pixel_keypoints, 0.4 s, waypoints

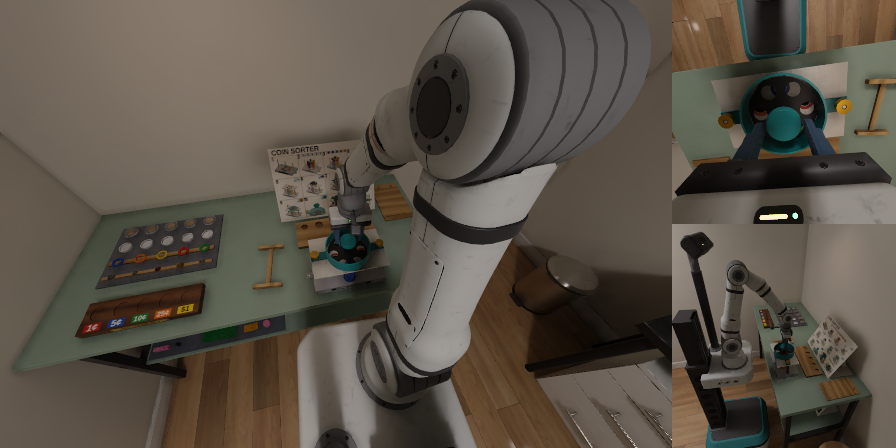R 37 42 684, 0 65 76, -99 13 -11, 57. Base. Camera 748, 0 -64 -77

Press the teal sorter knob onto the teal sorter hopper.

R514453420 B500500500
